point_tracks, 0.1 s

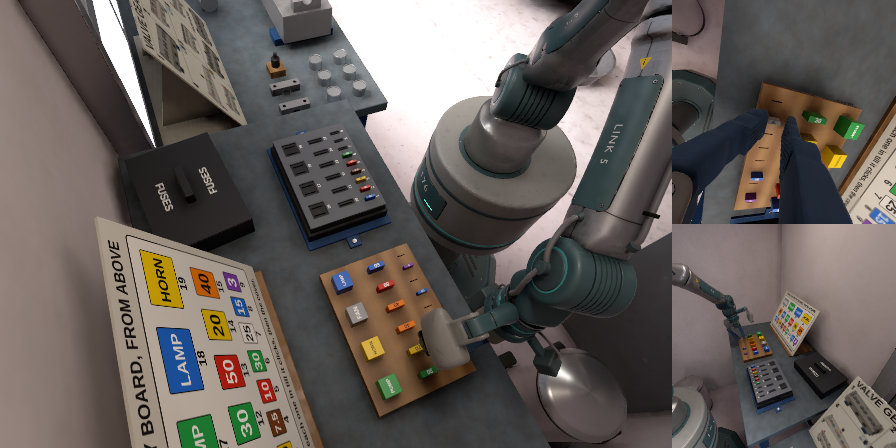R 179 191 611, -31 54 78, -87 18 -46, 21. Camera 1524, 7 -48 -88
0: (500.0, 319.1, 0.517)
1: (460.4, 342.2, 0.621)
2: (440.8, 350.8, 0.602)

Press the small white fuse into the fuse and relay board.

0: (499.9, 318.5, 0.517)
1: (460.4, 341.9, 0.621)
2: (440.8, 350.4, 0.602)
